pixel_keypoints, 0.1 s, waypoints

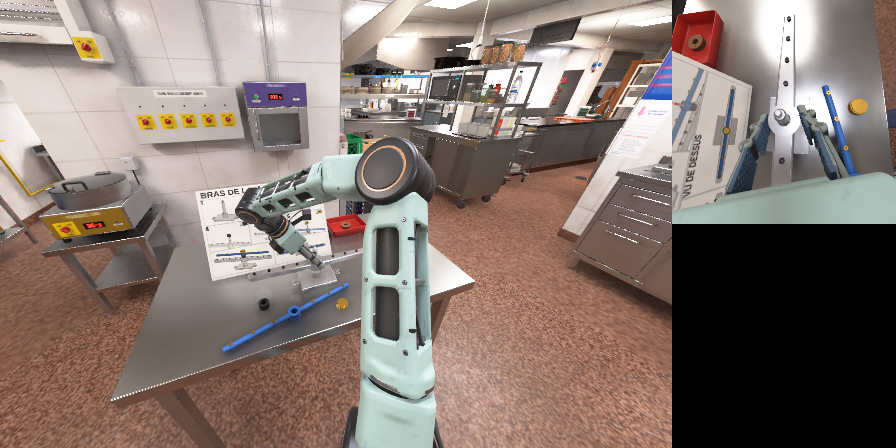R -70 115 727, 45 56 70, 58 41 -70, 48. Base. Camera 552, 0 -86 -51

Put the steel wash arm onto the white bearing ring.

R456523500472542508485562491 B500500500
